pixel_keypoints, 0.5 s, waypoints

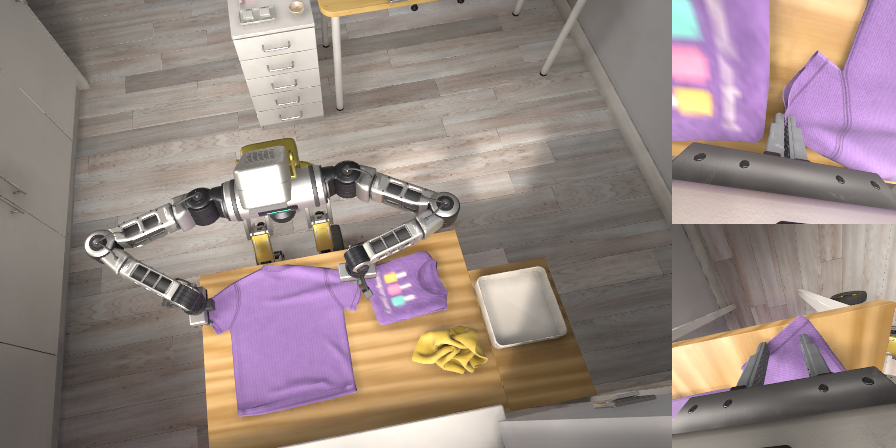R -409 290 1471, 5 41 91, -19 -89 41, 44. L 69 181 1475, 5 41 91, -99 13 -1, 3. Base. Camera 1459, -4 -40 -91

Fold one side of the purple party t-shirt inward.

R360615504373645503372613505 L519557505515576504525574505 B500500500
